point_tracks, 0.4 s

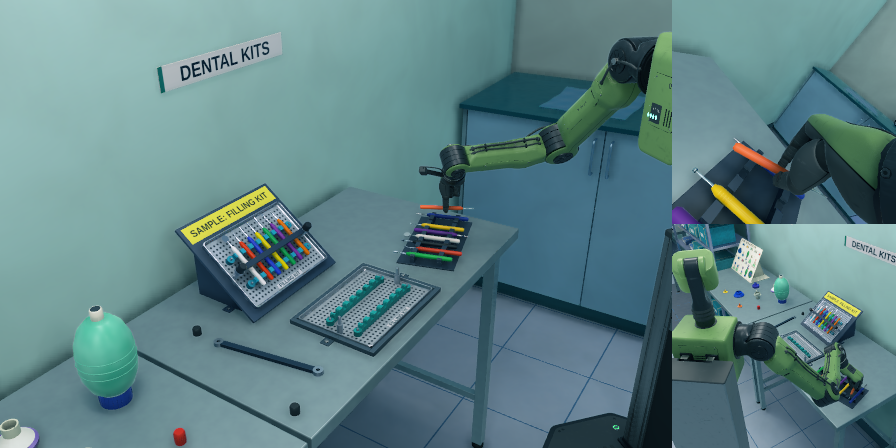R 321 -52 1962, 2 86 51, 19 -50 85, 0, tips 15 36 125, 17 57 125, 6 44 64, -10 42 56. Base. Camera 917, -4 -89 -45
0: (447.6, 167.9, 1.902)
1: (444.9, 206.8, 1.954)
2: (445.2, 203.5, 1.971)
3: (0.015, 0.036, 0.125)
4: (0.017, 0.057, 0.125)
5: (0.006, 0.044, 0.064)
6: (-0.010, 0.042, 0.056)
base: (0.000, 0.000, 0.000)

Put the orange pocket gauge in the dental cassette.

0: (452.2, 163.5, 1.918)
1: (446.7, 200.8, 1.978)
2: (444.2, 197.1, 1.994)
3: (0.017, 0.049, 0.121)
4: (0.018, 0.047, 0.122)
5: (0.006, 0.045, 0.062)
